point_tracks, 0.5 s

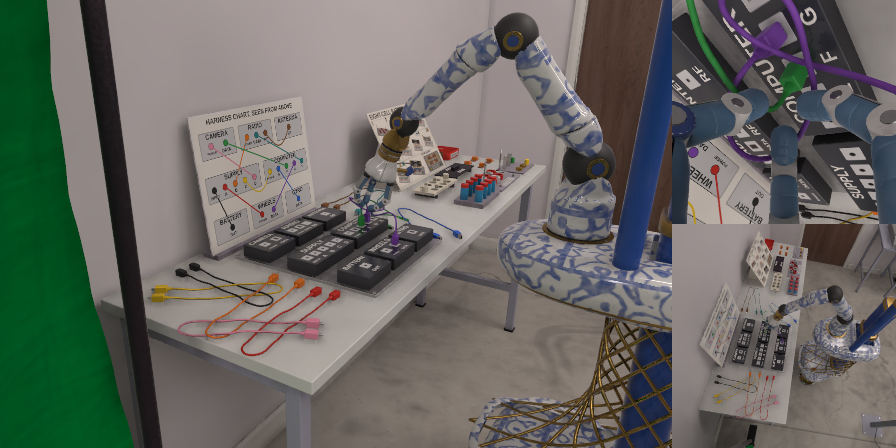R 82 -57 1514, -35 79 50, -9 50 -86, 19, tips 0 -20 145, 15 9 144, -13 8 144. Base. Camera 1375, 0 -94 -34
0: (382.5, 165.1, 1.454)
1: (365.4, 198.9, 1.530)
2: (364.8, 205.6, 1.497)
3: (0.000, -0.020, 0.145)
4: (0.015, 0.009, 0.144)
5: (-0.013, 0.008, 0.144)
base: (0.000, 0.000, 0.000)

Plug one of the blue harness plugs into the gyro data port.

0: (370.9, 132.6, 1.443)
1: (366.0, 173.5, 1.513)
2: (365.8, 179.3, 1.466)
3: (0.000, -0.024, 0.147)
4: (0.020, 0.012, 0.147)
5: (-0.020, 0.012, 0.147)
